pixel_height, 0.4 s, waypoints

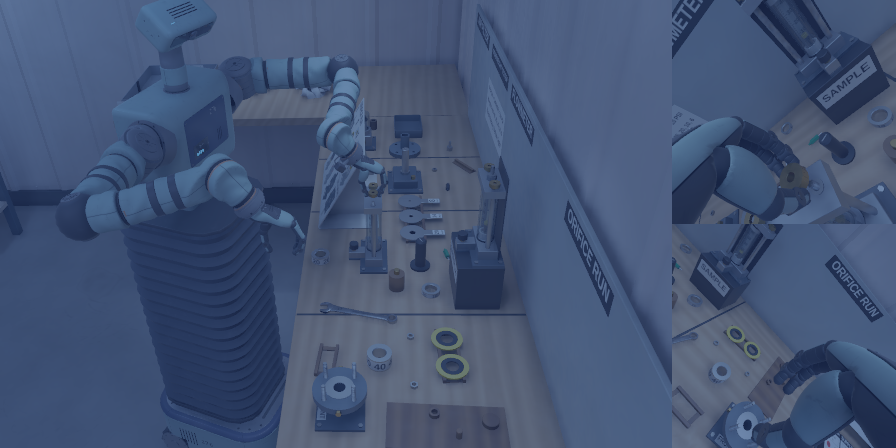R -142 766 1043, 0 100 0, 100 0 -5, 40, tips 12 13 104, 20 65 105, 5 66 105. L 62 898 1464, 0 100 0, -99 0 -16, 19, tips 13 -23 104, 21 -55 106, 5 -54 105. Base. Camera 1148, -2 56 83, 100 4 0

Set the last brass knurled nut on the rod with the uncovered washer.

R282247382500500500501t500499500i501500500m500500500 L372196235500500500485t501489497i498506498m500506498 B500500500
